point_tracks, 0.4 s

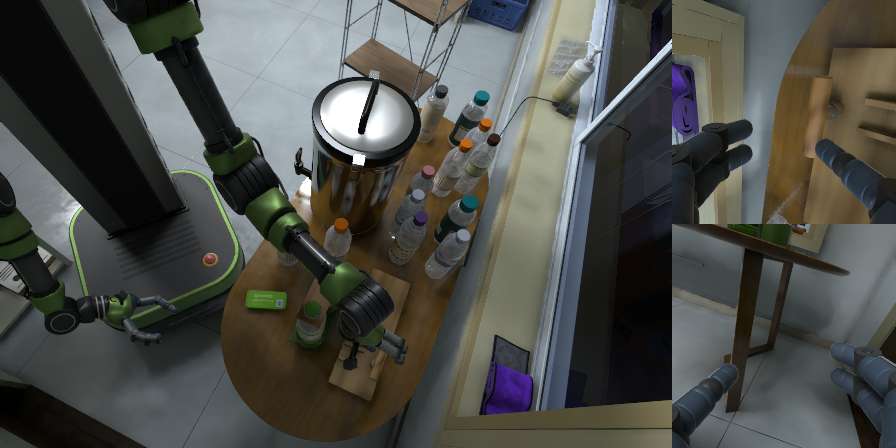R -465 268 1042, 92 38 11, -16 63 -76, 76, tips 0 -47 145, 12 46 147, -12 46 146. L 106 277 843, 49 60 63, -78 -2 63, 52, tips 0 35 145, 12 -34 146, -12 -34 146. Base. Camera 1435, 9 -47 -88
0: (118.8, 306.5, 1.029)
1: (171.2, 308.2, 1.079)
2: (153.2, 337.5, 1.006)
3: (0.000, -0.047, 0.145)
4: (0.012, 0.046, 0.147)
5: (-0.012, 0.046, 0.146)
10: (358.5, 325.8, 0.768)
11: (369.8, 346.3, 0.866)
12: (397.9, 353.7, 0.821)
13: (0.000, 0.035, 0.145)
14: (0.012, -0.034, 0.146)
15: (-0.012, -0.034, 0.146)
base: (0.000, 0.000, 0.000)

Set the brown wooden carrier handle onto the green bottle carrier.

0: (118.8, 306.6, 1.029)
1: (171.1, 308.3, 1.079)
2: (153.1, 337.6, 1.006)
10: (355.8, 330.6, 0.812)
11: (366.8, 349.6, 0.909)
12: (393.5, 356.8, 0.864)
14: (0.012, -0.035, 0.146)
15: (-0.012, -0.034, 0.147)
